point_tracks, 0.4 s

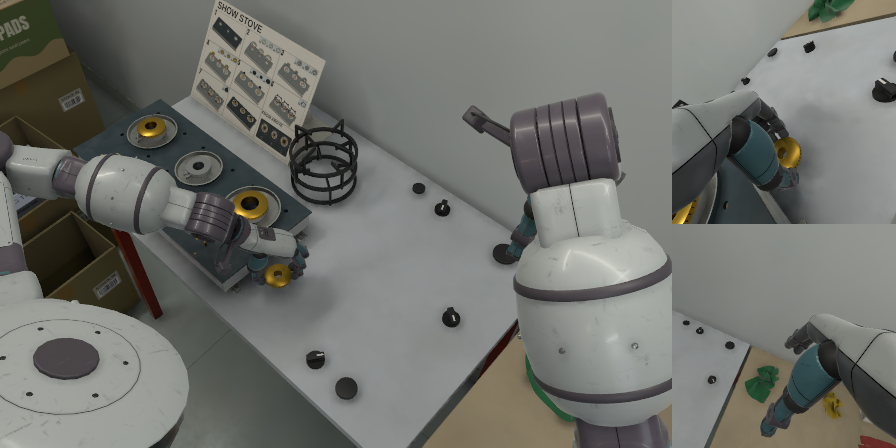R 280 -3 775, -1 62 78, 77 -49 40, 119, tips 21 -14 152, 30 130 154, 6 130 155. L -128 113 1357, 0 61 79, -95 23 -18, 54, tips 22 -18 154, 30 -92 155, 5 -92 155. Base. Camera 1183, 1 -62 -78
0: (583.8, 154.1, 0.681)
1: (517.2, 247.7, 0.747)
2: (585.2, 194.8, 0.803)
3: (0.021, -0.014, 0.152)
4: (0.030, 0.130, 0.154)
5: (0.006, 0.130, 0.155)
10: (273.7, 241.8, 1.262)
11: (262.0, 277.4, 1.350)
12: (293.9, 269.1, 1.363)
13: (0.022, -0.018, 0.154)
14: (0.030, -0.092, 0.155)
15: (0.005, -0.092, 0.155)
base: (0.000, 0.000, 0.000)

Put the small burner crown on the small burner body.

0: (583.7, 154.1, 0.681)
1: (517.2, 247.6, 0.748)
2: (585.1, 194.8, 0.803)
10: (273.2, 237.7, 1.253)
11: (264.7, 272.9, 1.342)
12: (290.4, 266.4, 1.353)
13: (0.023, -0.031, 0.152)
14: (0.030, -0.084, 0.154)
15: (0.006, -0.087, 0.153)
